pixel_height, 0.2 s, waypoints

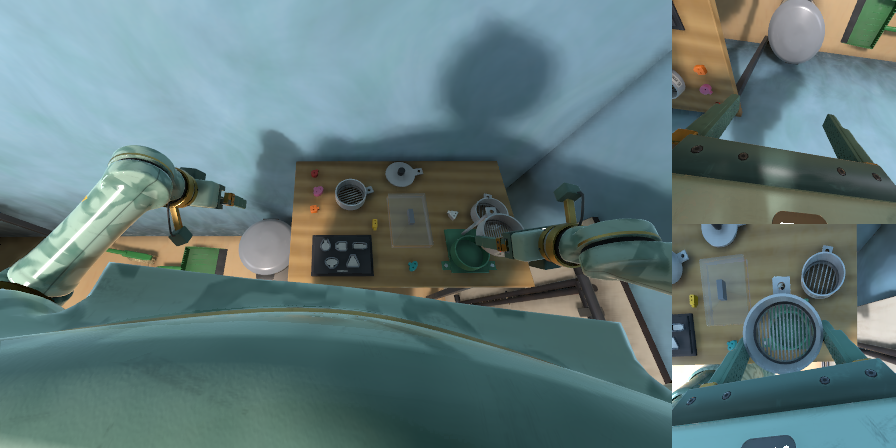R 358 508 185, -6 90 42, 99 -1 16, 88. L -272 507 272, 5 94 33, -99 1 12, 110. Base. Camera 670, 0 92 39, 100 0 0

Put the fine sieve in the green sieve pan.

R500237155500500500490 L215200163 B500500500
